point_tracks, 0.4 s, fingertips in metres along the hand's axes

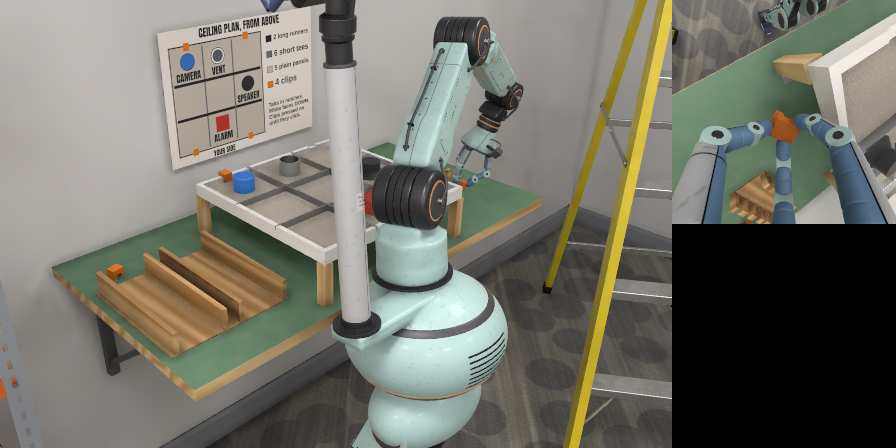R 335 -121 1877, -38 86 34, -91 -41 3, 23, tips 0 -23 145, 22 8 150, -10 5 146. Base. Camera 891, 0 -88 -47
0: (480.0, 137.5, 1.837)
1: (467.2, 181.1, 1.877)
2: (452.6, 174.6, 1.878)
3 thumb: (0.000, -0.023, 0.145)
4 index: (0.022, 0.008, 0.150)
5 middle: (-0.010, 0.005, 0.146)
base: (0.000, 0.000, 0.000)

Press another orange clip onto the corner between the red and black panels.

0: (480.0, 163.9, 1.893)
1: (464.8, 204.7, 1.936)
2: (450.7, 197.9, 1.929)
3 thumb: (-0.001, 0.003, 0.131)
4 index: (-0.026, -0.013, 0.113)
5 middle: (0.025, -0.013, 0.112)
